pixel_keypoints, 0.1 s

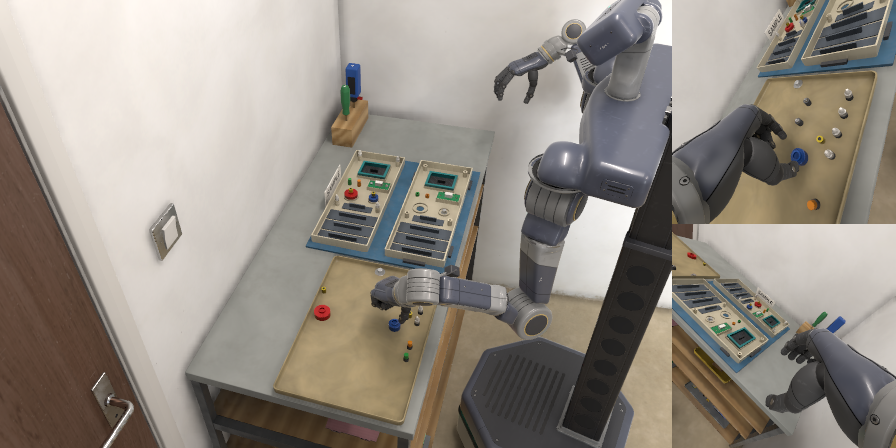R 524 -373 1884, -16 82 55, -99 -12 -11, 66, tips 14 6 125, 21 87 126, 4 87 125, -12 88 122, -28 89 109. L 140 207 1519, 4 72 69, 51 58 -64, 23, tips 15 -20 125, 15 -74 125, 6 -43 74, -10 -40 66, -21 -39 60. Base. Camera 1228, -5 -75 -66

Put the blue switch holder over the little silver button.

R688252500690313500660307500t500500500i500500500m500500500r500501500l501501500 L558584502561641504553626501t500500500i500500500m500500500r500500500l500500500 B500500500
